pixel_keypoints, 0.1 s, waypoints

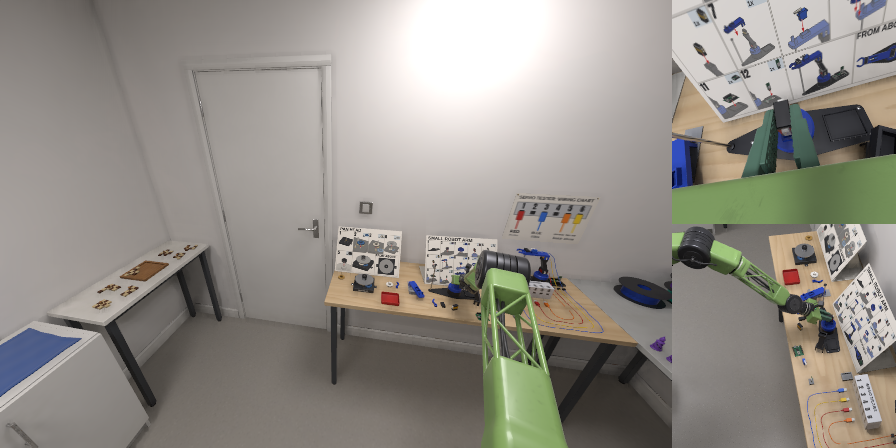R 694 321 1388, 15 19 97, 98 7 -17, 17. Base. Camera 970, 0 -91 -42

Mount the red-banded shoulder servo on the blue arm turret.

R626583501617582500620582502 B500499500
